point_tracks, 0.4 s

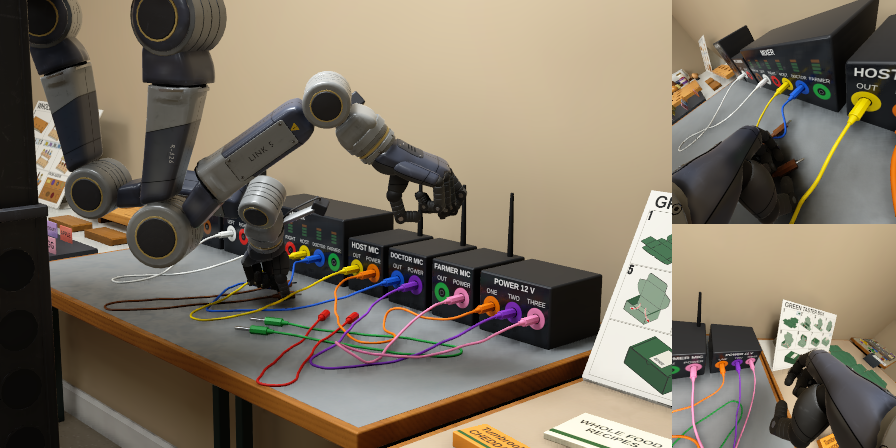R 135 -1 1474, 16 91 37, 99 -14 -10, 12, tips 17 28 106, 17 66 107, 6 43 74, -10 40 66, -21 39 60. L -95 135 1863, 21 95 25, 27 19 -95, 12, tips 17 -28 106, 17 -66 108, 6 -44 74, -10 -40 66, -22 -39 59. Base. Camera 504, 0 -98 -20
0: (418.0, 143.3, 1.429)
1: (418.2, 224.0, 1.475)
2: (440.5, 220.9, 1.472)
3: (0.017, 0.028, 0.106)
4: (0.017, 0.066, 0.107)
5: (0.006, 0.043, 0.074)
6: (-0.010, 0.040, 0.066)
7: (-0.021, 0.039, 0.060)
10: (267.7, 234.9, 1.834)
11: (284.3, 300.0, 1.848)
12: (280.5, 295.4, 1.878)
13: (0.017, -0.028, 0.106)
14: (0.017, -0.066, 0.108)
15: (0.006, -0.044, 0.074)
16: (-0.010, -0.040, 0.066)
17: (-0.022, -0.039, 0.059)
base: (0.000, 0.000, 0.000)

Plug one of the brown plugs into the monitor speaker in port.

0: (417.8, 143.3, 1.429)
1: (417.9, 224.0, 1.475)
2: (440.5, 220.9, 1.472)
7: (-0.022, 0.039, 0.059)
10: (267.5, 237.0, 1.835)
11: (283.7, 301.4, 1.853)
12: (280.8, 298.0, 1.875)
13: (0.018, -0.033, 0.106)
14: (0.019, -0.059, 0.108)
15: (0.007, -0.044, 0.074)
